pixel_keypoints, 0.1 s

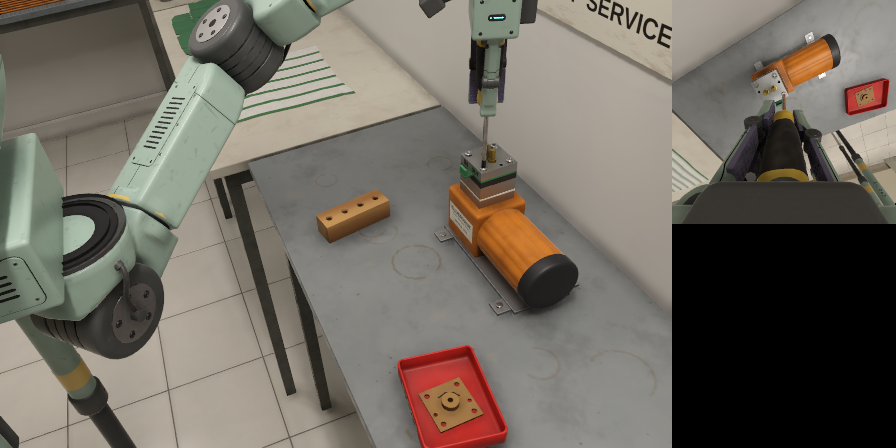R 195 -165 772, 10 76 65, -11 65 -75, 24. Base. Camera 665, -11 -76 -64

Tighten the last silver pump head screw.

R655170500649303489650314512 B500500500
